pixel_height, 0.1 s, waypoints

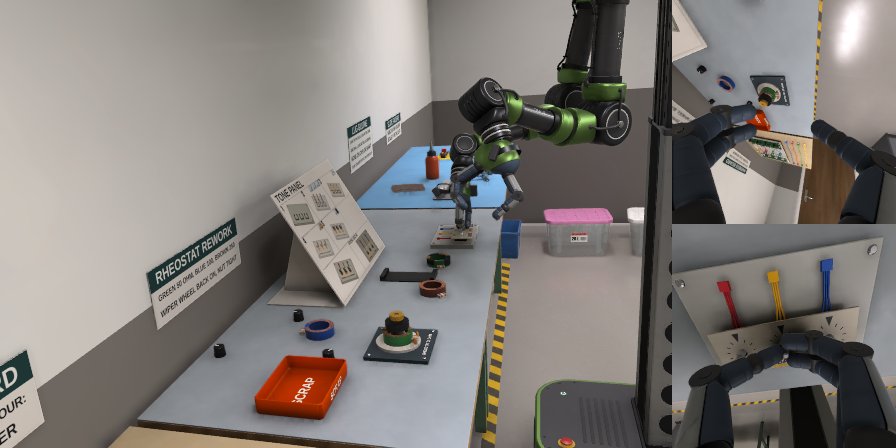R 325 543 1724, 2 100 2, 34 -2 94, 0, tips 0 -9 128, 12 6 130, -12 9 132. L 258 343 1197, -41 87 -28, 83 23 -52, 56, tips 0 37 134, 12 -36 136, -12 -36 136. Base. Camera 572, -2 28 96, 100 9 0

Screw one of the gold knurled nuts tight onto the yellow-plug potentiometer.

R462229029499580502501t500504498i500498499m500496497 L478210230500500500499t500499500i500500500m500500500 B500500500
